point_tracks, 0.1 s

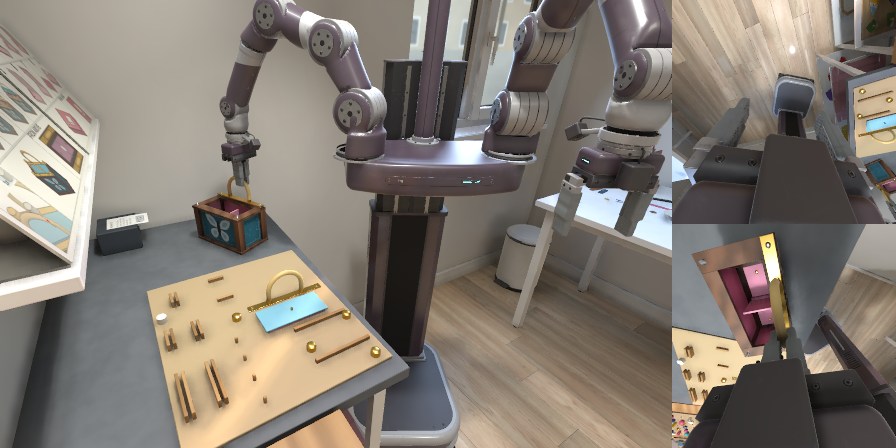R -293 -134 1103, -2 89 45, 54 -37 76, 11. L 413 3 565, -1 89 45, -100 -1 -2, 94. Base. Camera 578, 1 -89 -45
0: (237.3, 141.9, 1.050)
1: (237.7, 181.5, 1.091)
2: (245.0, 178.8, 1.115)
10: (620.6, 151.6, 0.511)
11: (557.0, 224.9, 0.564)
12: (627.2, 225.3, 0.566)
base: (0.000, 0.000, 0.000)

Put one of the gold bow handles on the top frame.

0: (237.3, 143.7, 1.051)
1: (239.1, 182.6, 1.097)
2: (243.8, 180.8, 1.113)
10: (620.8, 151.7, 0.511)
11: (557.1, 224.9, 0.564)
12: (627.3, 225.4, 0.566)
